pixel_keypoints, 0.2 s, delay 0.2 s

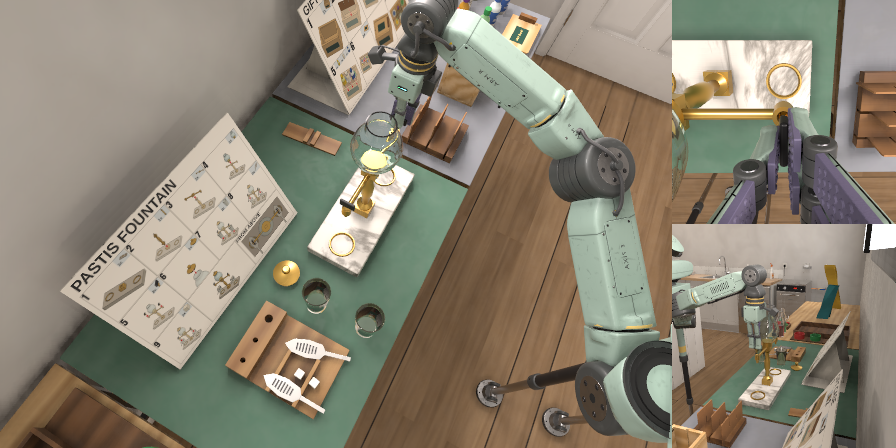R 129 -212 902, -5 43 90, 49 -77 40, 5. Base. Camera 961, 4 -44 -90

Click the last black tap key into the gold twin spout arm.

R574276504560346505564336503 B500500500
